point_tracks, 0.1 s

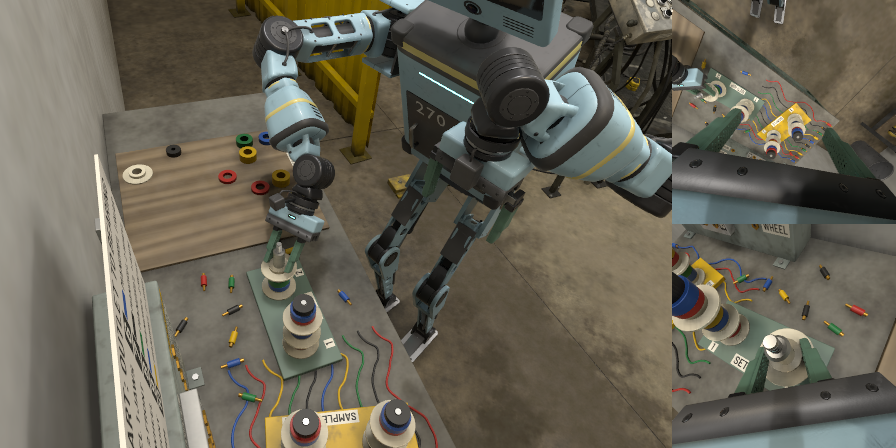R -123 82 1032, -37 91 16, -87 -40 28, 42. L 186 -20 713, -9 67 74, 69 58 -44, 110. Base. Camera 1755, 9 -67 -74
0: (298.0, 209.9, 1.013)
1: (290.2, 267.1, 1.024)
2: (266.0, 254.8, 1.041)
10: (486.0, 145.9, 0.624)
11: (496.5, 234.8, 0.684)
12: (426.2, 185.6, 0.741)
base: (0.000, 0.000, 0.000)

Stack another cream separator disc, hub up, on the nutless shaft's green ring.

0: (297.7, 216.6, 1.029)
1: (288.1, 271.9, 1.041)
2: (268.0, 261.7, 1.055)
10: (486.0, 145.6, 0.624)
11: (496.6, 234.6, 0.684)
12: (426.2, 185.4, 0.741)
